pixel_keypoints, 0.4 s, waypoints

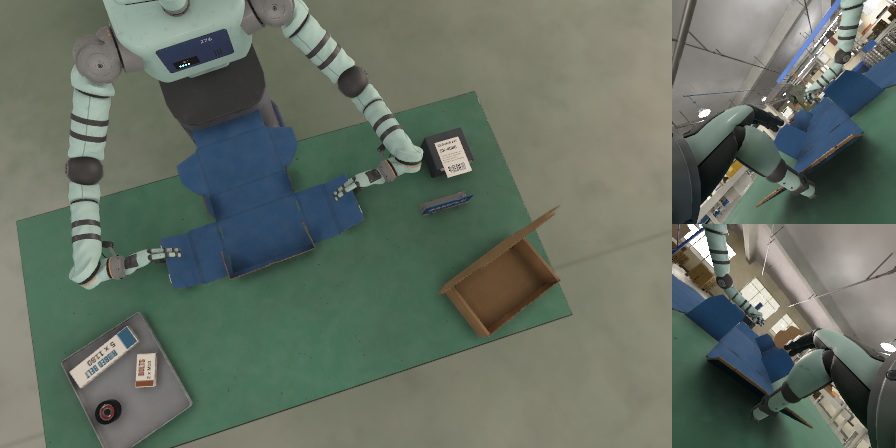R -470 92 1206, 68 4 73, 71 -31 -64, 81, tips 13 -10 103, 18 89 104, 3 89 106. L 32 -90 1253, -61 51 61, 62 -18 76, 81, tips 12 11 103, 18 -89 104, 3 -90 105. Base. Camera 1259, 0 -25 -97

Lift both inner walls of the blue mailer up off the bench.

R299538489t500500500i500500501m500500500 L525420484509452485487459484t500500500i500500499m500501501 B500500500
